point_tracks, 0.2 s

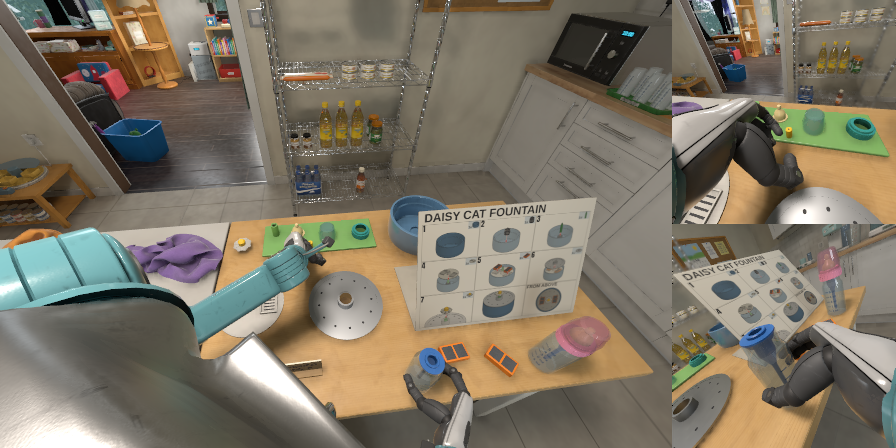R 180 302 528, -35 -28 90, 92 -28 27, 53, tips 15 11 124, 21 79 125, 4 79 125. L -56 75 707, 47 31 83, 61 56 -56, 21, tips 17 -22 107, 17 -72 108, 6 -43 74. Base. Head 40 45. Camera 642, 0 -71 -71
0: (471.9, 430.0, 0.420)
1: (408.4, 379.3, 0.518)
2: (437.9, 363.8, 0.538)
3: (0.015, 0.011, 0.124)
4: (0.021, 0.079, 0.125)
5: (0.004, 0.079, 0.125)
10: (287.1, 239.1, 0.608)
11: (318.7, 255.4, 0.695)
12: (310.1, 246.1, 0.719)
13: (0.017, -0.022, 0.107)
14: (0.017, -0.072, 0.108)
15: (0.006, -0.043, 0.074)
base: (0.000, 0.000, 0.000)
head: (0.701, 0.788)

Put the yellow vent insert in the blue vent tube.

0: (471.8, 429.9, 0.420)
1: (411.5, 377.6, 0.520)
2: (435.0, 365.4, 0.536)
3: (0.015, 0.020, 0.124)
4: (0.021, 0.074, 0.125)
5: (0.004, 0.076, 0.125)
10: (279.4, 234.0, 0.639)
11: (309.7, 246.9, 0.733)
12: (300.2, 239.2, 0.753)
13: (0.016, -0.021, 0.106)
14: (0.016, -0.073, 0.108)
